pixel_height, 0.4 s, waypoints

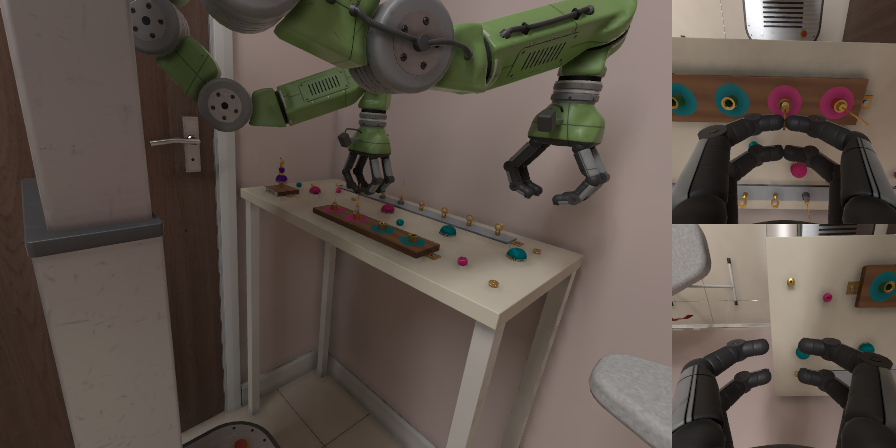R 347 122 540, 0 100 0, -65 0 76, 28, tips 18 -22 131, 18 22 130, -18 22 130, -18 -22 130. L 80 188 772, 0 100 0, -65 0 76, 0, tips 18 8 130, 18 -7 130, -18 -7 129, -18 7 129. Base. Camera 257, 2 32 95, 100 -7 0

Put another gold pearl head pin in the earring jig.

R545200135500500500499t500499500i500500500m500500500r500500500 L364198059500500500500t500499499i500501499m500500500r500500500
